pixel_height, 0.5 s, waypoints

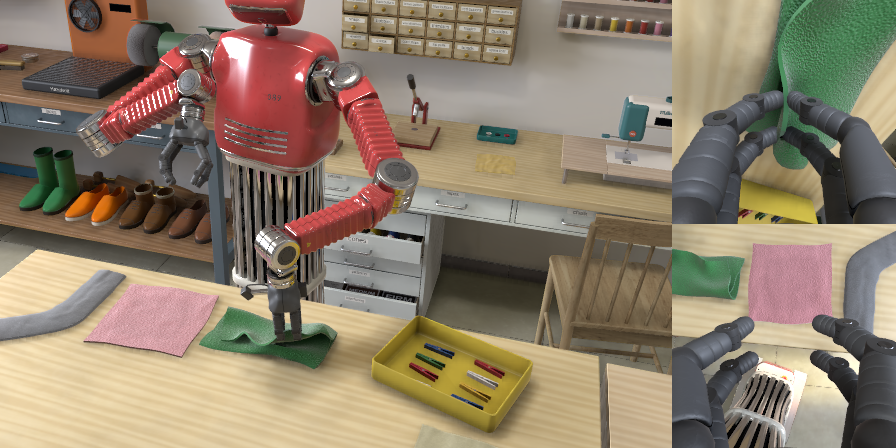R -359 793 1626, -10 82 -56, -99 0 17, 49, tips 18 -33 146, 18 32 147, -18 33 147, -18 -33 147. L -83 1005 1302, 9 99 11, -3 -11 99, 0, tips 19 9 147, 18 -7 148, -18 -9 147, -18 7 147. Camera 1074, 1 49 87, 100 -2 0

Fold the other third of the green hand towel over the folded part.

R183178281t500500500i500500500m500500500r500500500 L289335062524536501500t500469480i500543468m500541471r500459469
